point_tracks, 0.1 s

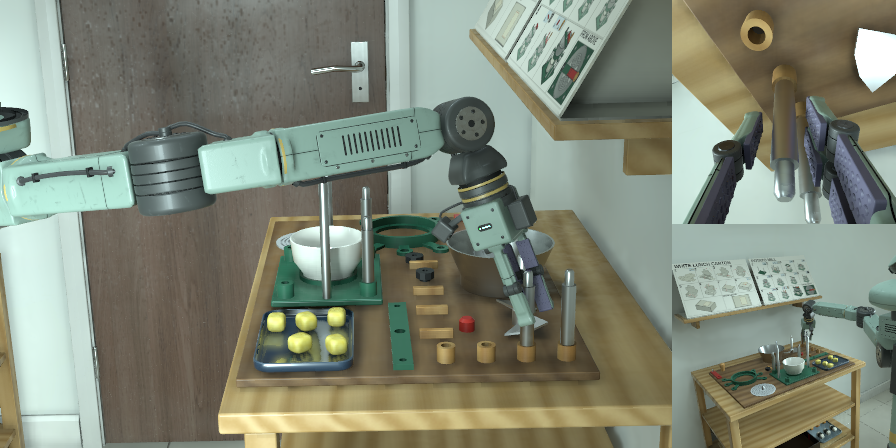R 246 105 1372, 37 92 11, 42 -27 86, 34. Base. Camera 589, -3 -96 -29
0: (494.5, 218.2, 1.358)
1: (521.7, 312.3, 1.348)
2: (533.1, 297.8, 1.395)
base: (0.000, 0.000, 0.000)

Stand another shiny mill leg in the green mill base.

0: (494.2, 218.0, 1.358)
1: (525.2, 307.5, 1.363)
2: (529.5, 302.1, 1.381)
